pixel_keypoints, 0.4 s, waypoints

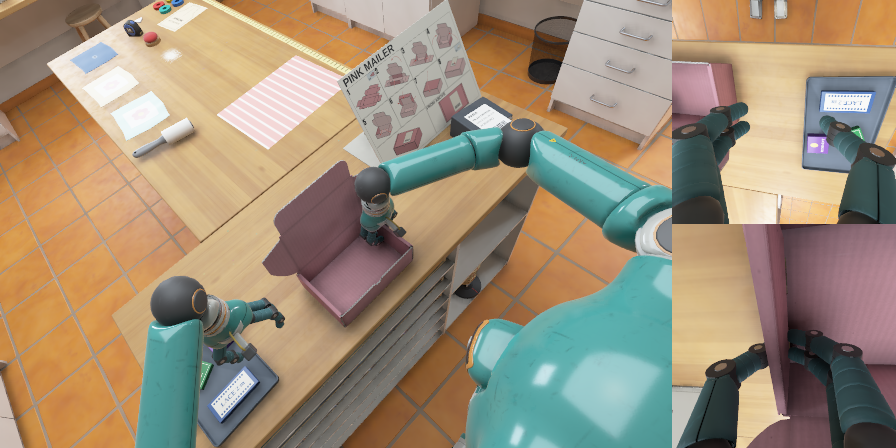R 112 21 971, 17 42 89, -71 68 -18, 7, tips 0 -13 144, 12 11 144, -12 11 145. L -150 215 730, 28 46 84, -70 70 -15, 79, tips 0 49 145, 12 -47 147, -12 -47 147. Base. Camera 1697, -18 -54 -82

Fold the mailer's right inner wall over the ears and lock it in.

R547468483555500483542519474t500489501i500513502m500512501 L355675473365733465410671481t500500500i500500500m500500500 B500500500
